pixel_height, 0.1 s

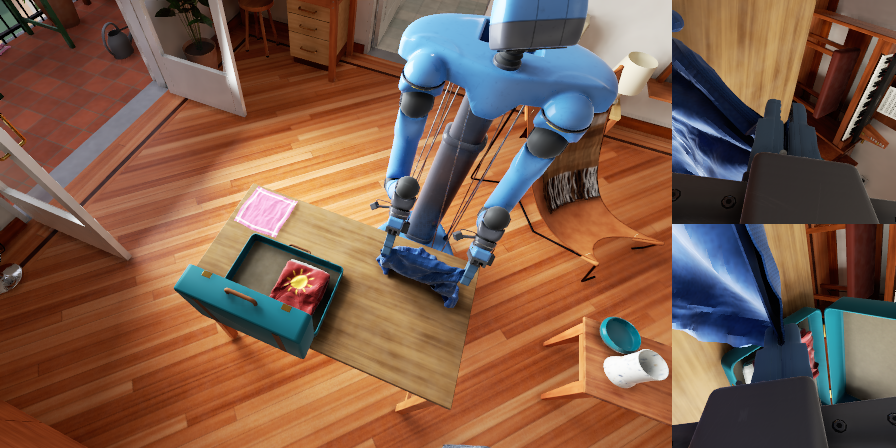R 216 1045 546, -23 73 -64, -28 -68 -67, 3. L 466 1044 441, -30 73 -62, -28 -69 -67, 8. Base. Camera 1310, 4 85 53, 100 -4 0

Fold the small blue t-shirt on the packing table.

R382259245503500498503 L460289246503500498498 B500500500
